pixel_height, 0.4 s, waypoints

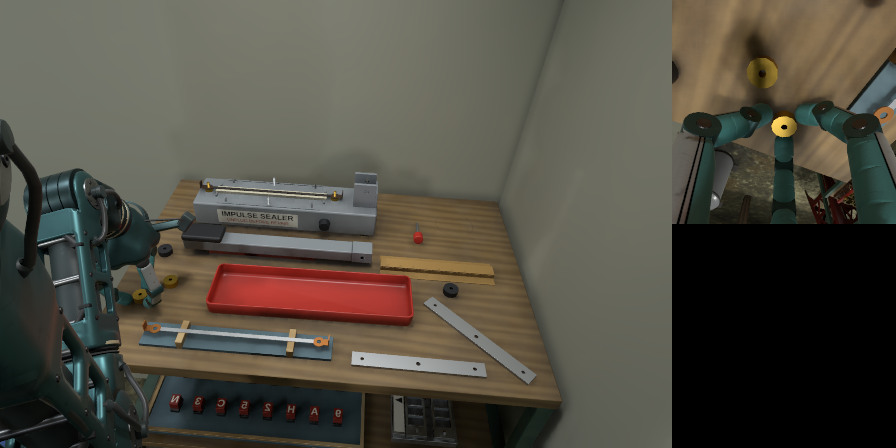R -289 559 502, 0 100 1, -13 1 -99, 24, tips 0 -21 152, 18 10 153, -18 10 153. Base. Camera 574, 2 63 78, 100 -4 0

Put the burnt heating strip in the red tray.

R139290021500500500506t500498500i504502500m497501500 B500500500
